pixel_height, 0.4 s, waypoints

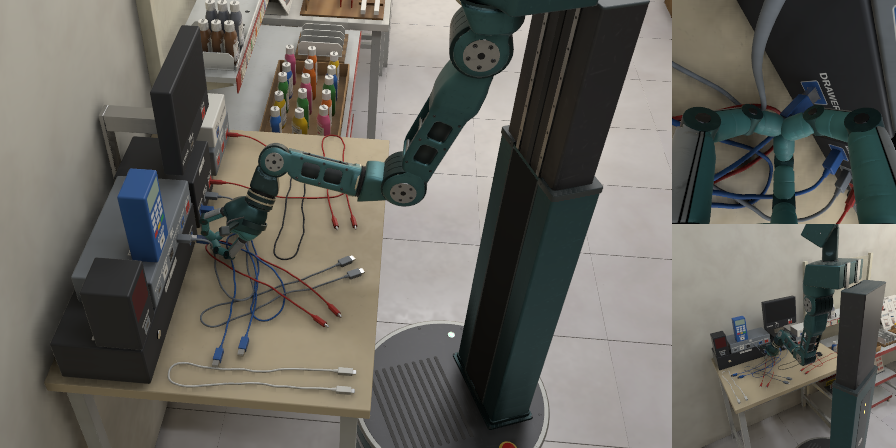R -255 1185 1188, -71 70 8, -29 -39 88, 0, tips 0 -9 137, 5 3 134, -8 5 137. Base. Camera 1220, 1 69 72, 100 -1 0

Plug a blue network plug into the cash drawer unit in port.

R211239039500500500512t500520484i485491484m524486476 B500500500
